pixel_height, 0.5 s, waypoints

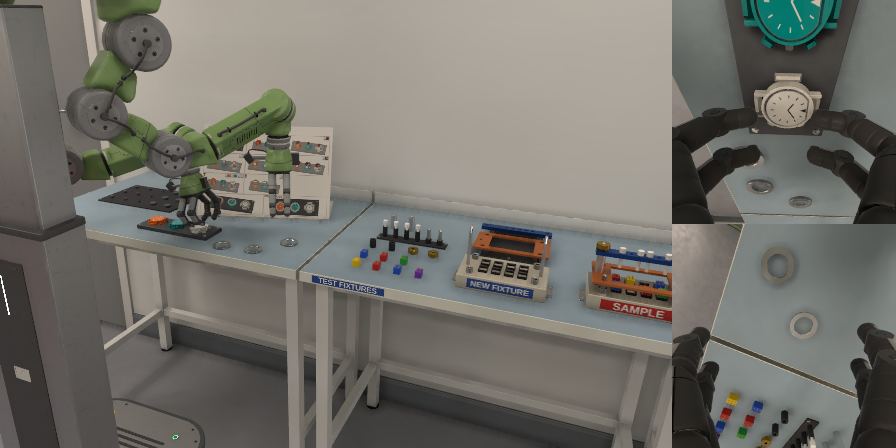R -144 477 1413, 0 100 0, -9 0 100, 126, tips 18 -74 147, 18 74 147, -18 74 147, -18 -74 147. L -375 578 1508, 22 97 -11, 38 1 92, 41, tips 18 29 130, 18 -29 131, -18 -28 130, -18 29 130. Base. Camera 612, 0 36 93, 100 -1 0

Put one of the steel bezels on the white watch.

R279201135 L203214062500500500500t500500500i500500500m500500500r500500500 B500500500
